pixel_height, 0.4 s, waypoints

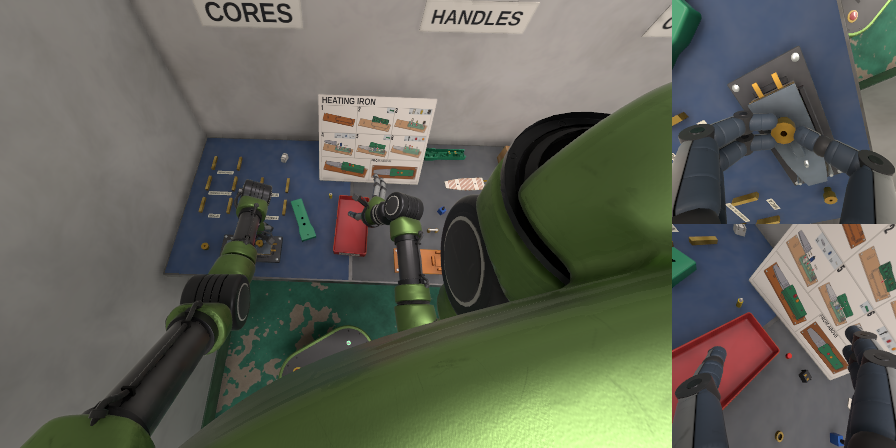R 94 793 497, -15 58 80, 59 -60 54, 126, tips 0 -75 146, 12 74 147, -12 74 147. L -257 896 373, 1 100 3, -55 3 -84, 15, tips 0 18 129, 12 -15 130, -12 -15 130. Base. Head -28 63. Camera 945, 0 89 45, 100 0 0

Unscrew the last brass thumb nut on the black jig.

R364196151t500500500i500500500m500500500 L259243050499380499486t500492496i500504499m500504499 B500500500
